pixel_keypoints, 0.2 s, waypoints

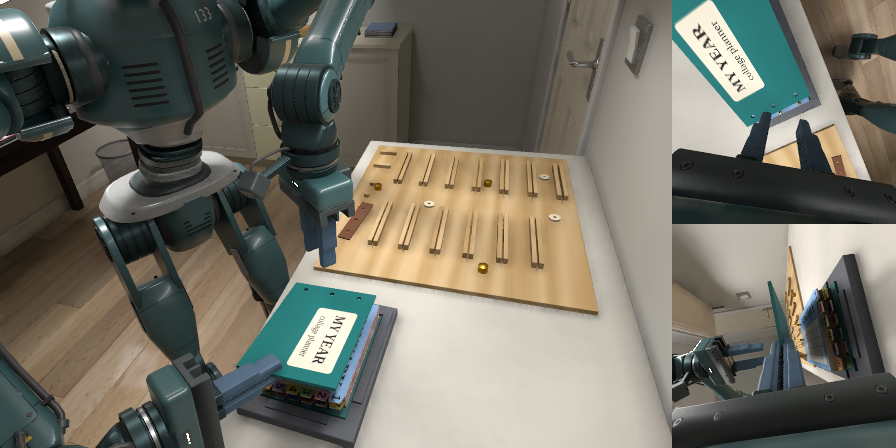R -75 164 516, 76 -31 57, 3 89 45, 3. L -22 33 609, 5 83 56, -51 -46 73, 32. Base. Camera 521, -6 -83 -56

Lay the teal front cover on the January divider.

R333796513435701514436720510 L476415500 B500500500
